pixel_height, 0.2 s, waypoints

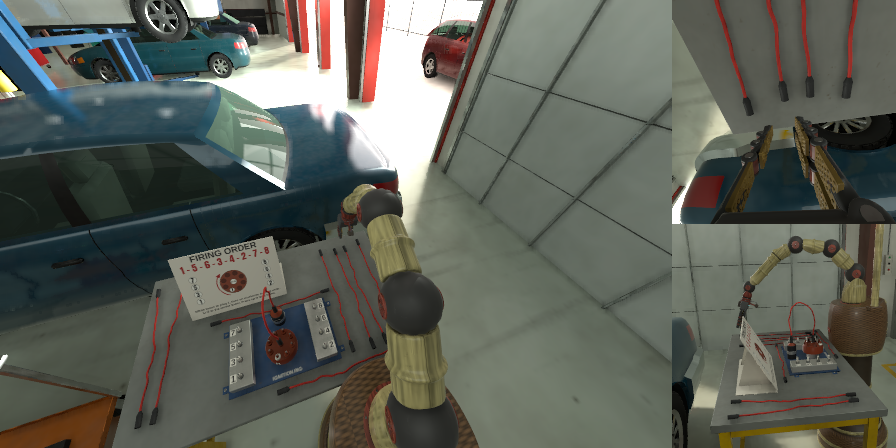R 49 902 813, -6 95 29, -98 0 -19, 36. Base. Camera 1013, 0 72 70, 100 0 0

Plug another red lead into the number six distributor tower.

R344234098500501500500 B500500500
